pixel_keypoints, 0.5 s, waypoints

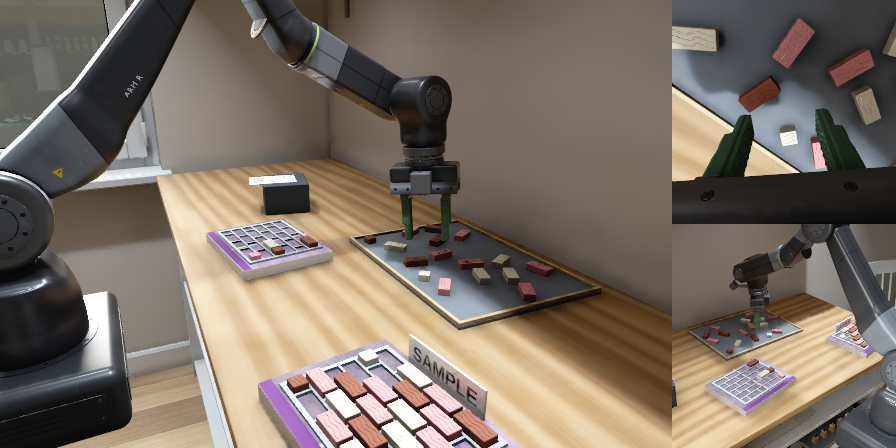R 158 15 861, 9 96 27, 94 1 -35, 51. Base. Camera 370, -2 -95 -32

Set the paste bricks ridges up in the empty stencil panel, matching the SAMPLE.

R700430465676523496714540461 B500500500
